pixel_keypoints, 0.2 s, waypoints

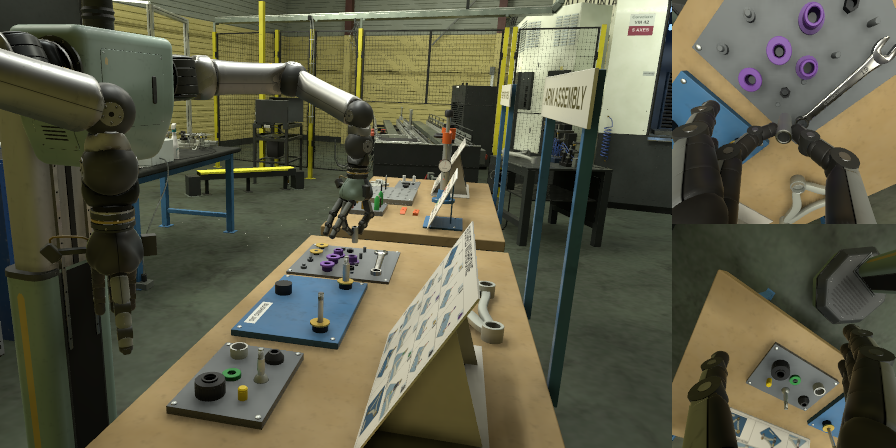R -326 147 811, -4 97 25, -45 -24 86, 126, tips 0 -75 145, 23 74 147, 0 74 147, -23 74 147. L 53 15 1494, -3 97 26, 86 -10 50, 11, tips 0 16 145, 23 -78 145, 0 -14 146, -23 -86 142. Base. Camera 499, 3 -97 -24

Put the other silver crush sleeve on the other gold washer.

R280531500i500500500m500500500r500500500 L517444464518509463512510467t500485494i500500500m500524489r500500500 B500500500
